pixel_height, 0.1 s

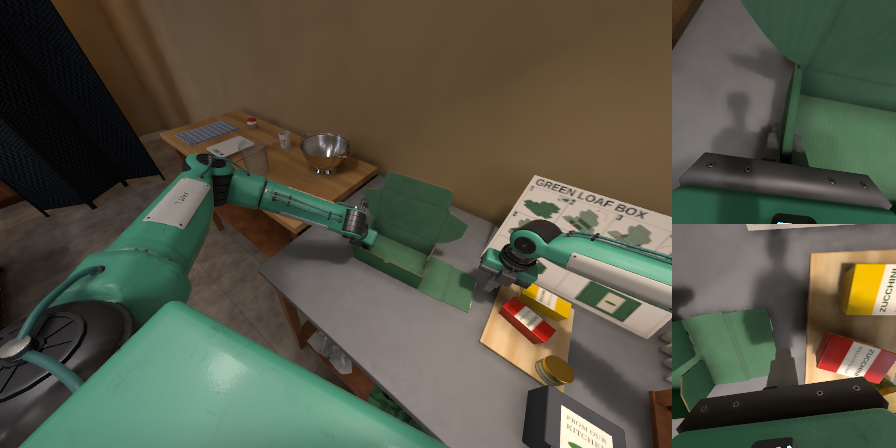R 437 583 327, -1 100 0, 84 1 -54, 0. L 105 624 540, 29 84 45, 85 -1 -53, 9. Base. Head 24 45. Camera 647, 0 71 71, 100 0 0

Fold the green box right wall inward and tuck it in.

R481293022500502499500 L363240016503499498498 B500500500
